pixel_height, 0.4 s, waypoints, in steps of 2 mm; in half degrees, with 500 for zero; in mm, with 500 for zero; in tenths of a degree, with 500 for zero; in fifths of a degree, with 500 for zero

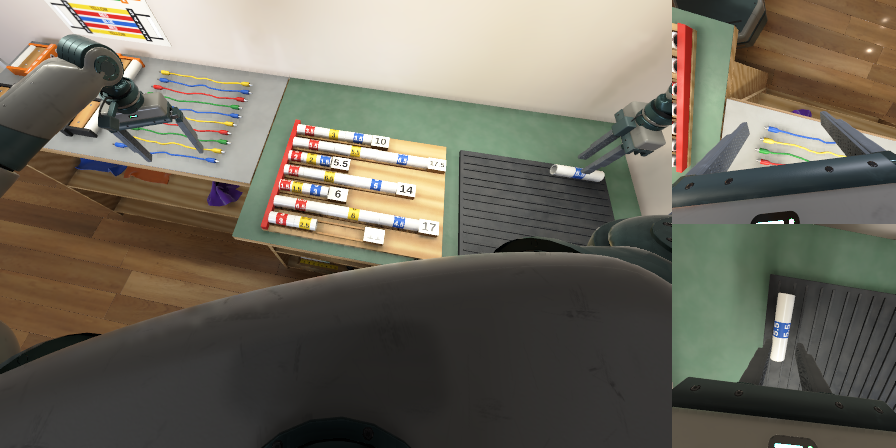R 743 645 460, -1 100 0, -19 -1 -98, 42. L -446 586 454, 0 100 0, -98 0 -21, 128. Base. Head -12 68. Camera 1534, 0 93 38, 100 0 0

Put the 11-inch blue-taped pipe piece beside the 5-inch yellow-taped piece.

R590162440500500498500 L173151474500500500500 B500500500 E501500
